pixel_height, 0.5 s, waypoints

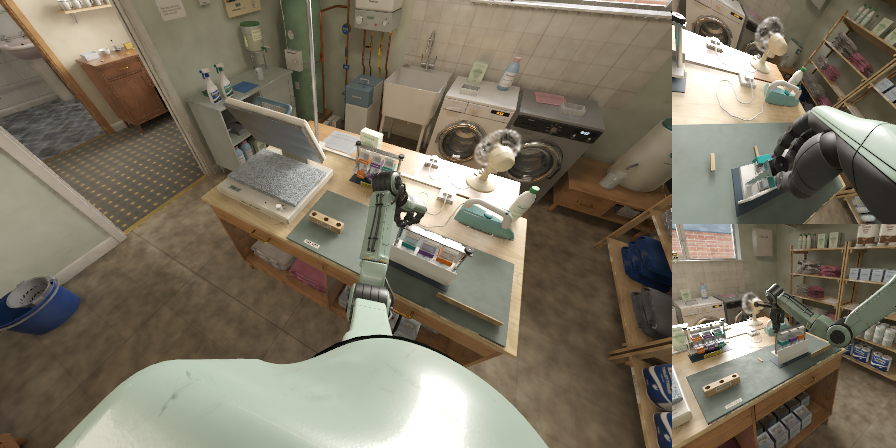R 260 690 578, 0 100 0, 96 0 27, 21, tips 11 35 148, 32 73 149, 7 76 150, -13 52 68. Base. Camera 944, 0 78 63, 100 0 0

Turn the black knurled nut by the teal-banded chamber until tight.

R403220256500453500513t505494500i499509501m500507500r500499505 B500500500
